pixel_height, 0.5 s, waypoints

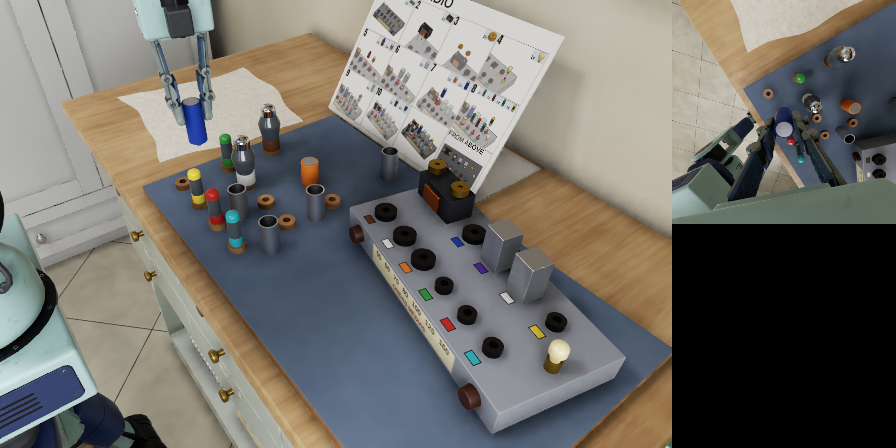R -221 416 750, 0 100 0, 92 0 40, 28. Base. Camera 600, 0 66 75, 100 0 0

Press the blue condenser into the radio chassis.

R302113210500500500472
